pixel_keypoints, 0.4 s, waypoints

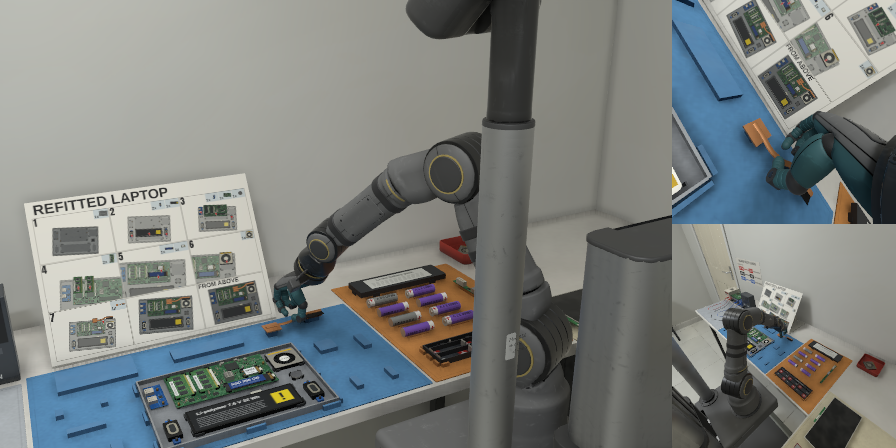R -87 183 1328, 2 94 34, -67 -24 70, 6, tips 15 25 90, 15 51 91, 5 37 61. Base. Camera 637, -2 -94 -34

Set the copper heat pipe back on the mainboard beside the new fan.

R451561503459651501449643504t500500500i499502501m500500501 B500500500
